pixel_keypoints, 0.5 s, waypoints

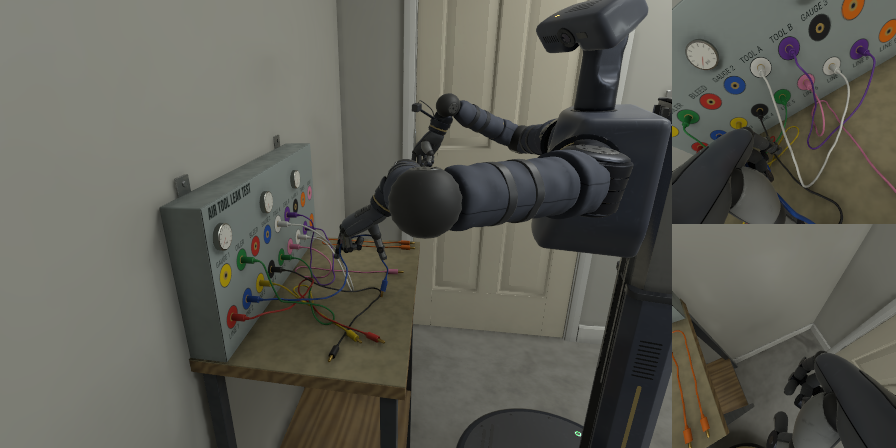R 275 -167 1323, -10 98 -17, -38 12 92, 11, tips 17 28 106, 17 66 108, 6 43 74, -10 40 66, -22 39 60. L 55 71 950, 7 90 44, 99 0 -15, 65, tips 15 8 124, 15 -101 125, 6 -43 75, -10 -40 66, -21 -39 60. Base. Camera 1369, -5 -94 -35

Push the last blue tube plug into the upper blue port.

R585370500585421503581424497t500500500i500500500m500500500l500500500 L508484497529553501490554495t500499501i501499499m500499500r500501500l500500500 B500500500
